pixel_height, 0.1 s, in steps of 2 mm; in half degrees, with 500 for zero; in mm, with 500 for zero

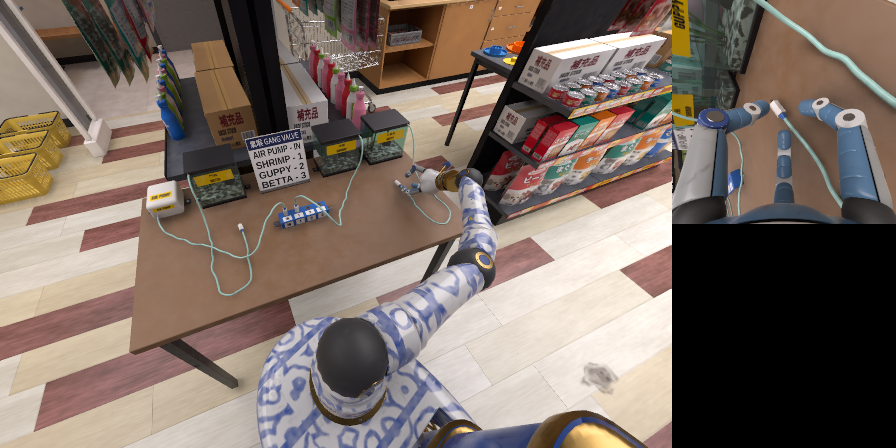R 279 684 777, -47 60 65, 21 79 -58, 39, tips 0 -28 146, 24 14 146, -24 14 146. Camera 1517, 0 77 64, 100 0 0

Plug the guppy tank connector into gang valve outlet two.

R403180417500500500492t500502499i497498499m502499499
